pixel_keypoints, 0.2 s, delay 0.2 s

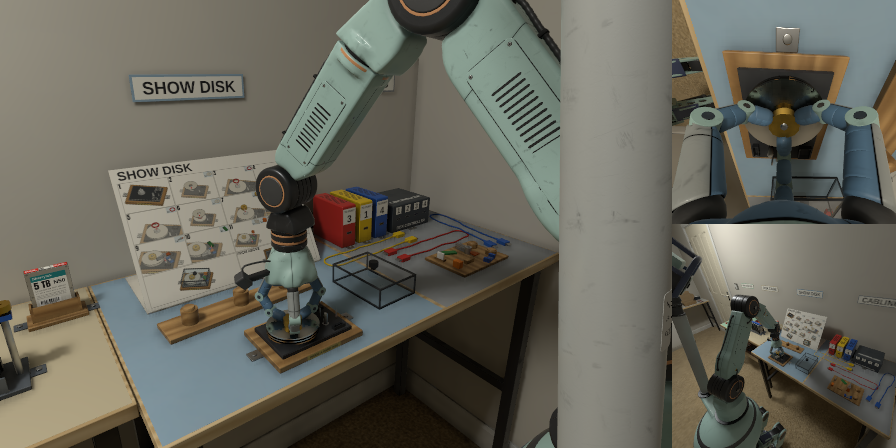R -77 176 755, 0 94 35, -17 -34 92, 27, tips 0 -22 132, 19 10 132, -18 11 132. Base. Camera 464, 0 -94 -35

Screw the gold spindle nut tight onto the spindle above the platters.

R454553499454652509458637491t500509495i486493492m512491491 B500500500
